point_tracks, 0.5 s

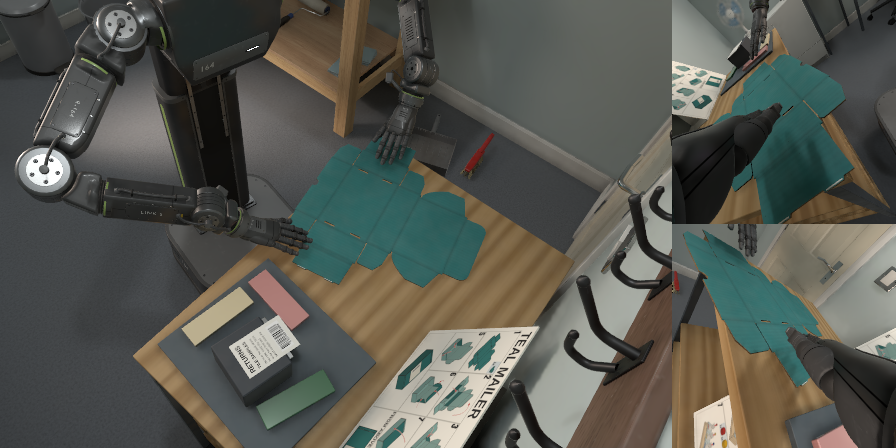R -149 47 1197, 8 54 84, 100 -8 -4, 26, tips 46 87 63, 23 121 81, 3 131 84, -15 122 81, -33 101 75. L 150 -219 1397, -6 55 83, 43 -73 52, 25, tips 47 -87 62, 23 -121 81, 4 -129 86, -15 -122 82, -33 -101 74. Base. Camera 1868, 7 -56 -83
0: (260.5, 214.3, 1.096)
1: (260.9, 244.0, 1.197)
2: (280.6, 242.4, 1.196)
3: (0.046, 0.087, 0.063)
4: (0.023, 0.121, 0.081)
5: (0.003, 0.131, 0.084)
6: (-0.015, 0.122, 0.081)
7: (-0.033, 0.101, 0.075)
10: (397.8, 109.0, 1.297)
11: (393.6, 136.4, 1.408)
12: (387.4, 147.2, 1.385)
13: (0.047, -0.087, 0.062)
14: (0.023, -0.121, 0.081)
15: (0.004, -0.129, 0.086)
16: (-0.015, -0.122, 0.082)
17: (-0.033, -0.101, 0.074)
base: (0.000, 0.000, 0.000)

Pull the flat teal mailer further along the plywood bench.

0: (298.6, 212.0, 1.122)
1: (297.3, 241.8, 1.222)
2: (315.7, 235.5, 1.226)
4: (0.022, 0.120, 0.081)
6: (-0.015, 0.124, 0.080)
7: (-0.033, 0.103, 0.072)
10: (398.1, 109.1, 1.298)
11: (393.8, 136.5, 1.409)
12: (387.6, 147.3, 1.386)
13: (0.046, -0.087, 0.063)
14: (0.023, -0.120, 0.081)
15: (0.004, -0.129, 0.085)
16: (-0.015, -0.122, 0.081)
17: (-0.034, -0.103, 0.072)
